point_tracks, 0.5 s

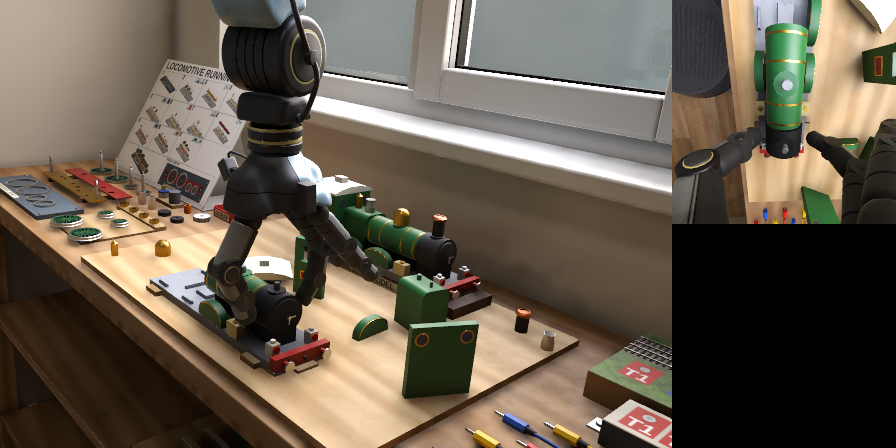R -70 86 769, -2 94 33, 76 -20 62, 60, tips 0 -43 176, 30 122 160, 0 41 178, -30 122 159. Camera 397, 7 -95 -30
0: (274.6, 198.1, 0.730)
1: (246.6, 305.0, 0.744)
2: (302.5, 286.9, 0.794)
3: (0.000, -0.043, 0.176)
4: (0.030, 0.122, 0.160)
5: (0.000, 0.041, 0.178)
6: (-0.030, 0.122, 0.159)

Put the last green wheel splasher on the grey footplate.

0: (314.8, 146.4, 0.734)
1: (284.3, 248.3, 0.765)
2: (343.7, 245.8, 0.776)
3: (0.000, -0.039, 0.176)
4: (0.030, 0.124, 0.157)
5: (0.000, 0.038, 0.178)
6: (-0.030, 0.125, 0.157)
